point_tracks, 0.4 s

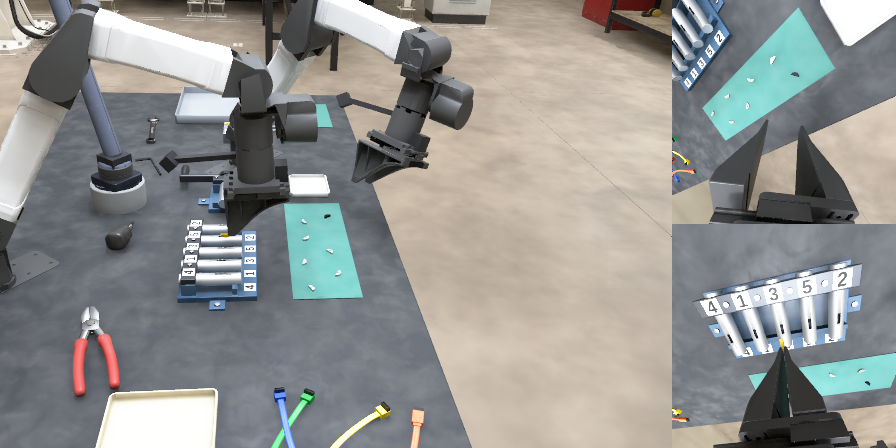R -168 7 1026, -1 87 49, -12 -49 86, 3. L 49 -86 1158, -34 90 27, 60 -2 80, 40. Camera 588, 5 -87 -49
0: (225.0, 158.9, 0.967)
1: (230.7, 231.1, 1.016)
2: (231.0, 224.1, 1.035)
10: (385.7, 113.0, 1.125)
11: (371.2, 176.2, 1.182)
12: (352.5, 174.9, 1.133)

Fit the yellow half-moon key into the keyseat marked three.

0: (224.5, 164.3, 0.978)
1: (228.5, 237.0, 1.021)
2: (228.9, 231.4, 1.039)
10: (385.7, 113.0, 1.125)
11: (371.2, 176.3, 1.182)
12: (352.5, 174.9, 1.133)
